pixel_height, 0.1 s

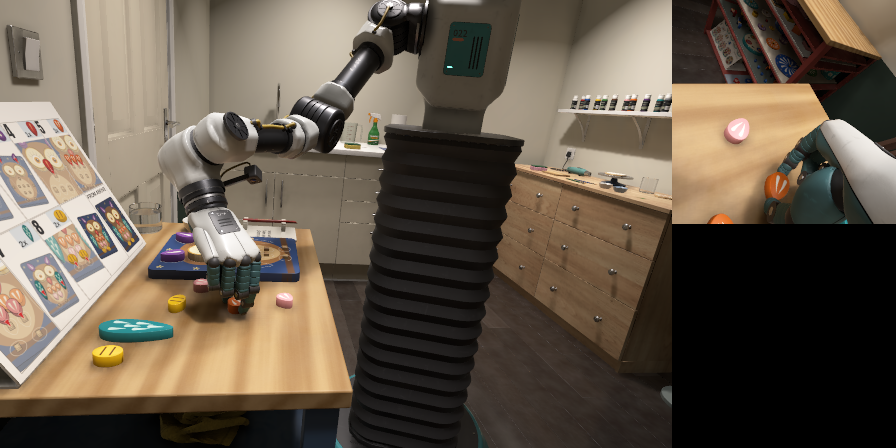R -122 289 533, 0 100 0, 73 0 -68, 14, tips 15 26 124, 15 65 125, 6 43 71, -9 41 63, -21 40 57. Base. Camera 305, 3 28 96, 100 -9 0

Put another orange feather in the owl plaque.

R235285040500503500486t501508498i501492498m500500497r499500497l501501498 B500500500
